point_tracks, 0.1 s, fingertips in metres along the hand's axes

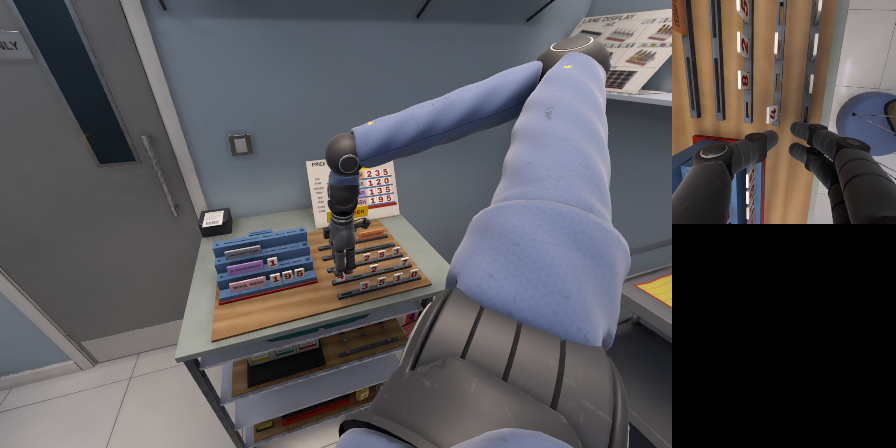R 11 123 790, -3 77 63, 30 61 -73, 14, tips 0 -19 176, 15 17 178, -15 18 178. Base. Head -51 33. Camera 1516, 0 -83 -56
0: (340.0, 234.0, 0.714)
1: (336.8, 259.3, 0.802)
2: (340.2, 267.2, 0.778)
3 thumb: (0.000, -0.019, 0.176)
4 index: (0.015, 0.017, 0.178)
5 middle: (-0.015, 0.018, 0.178)
base: (0.000, 0.000, 0.000)
head: (-0.897, 0.582)

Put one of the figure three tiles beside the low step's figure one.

0: (353.6, 235.6, 0.716)
1: (349.6, 262.1, 0.801)
2: (353.5, 269.8, 0.775)
3 thumb: (0.000, -0.018, 0.176)
4 index: (0.015, 0.017, 0.177)
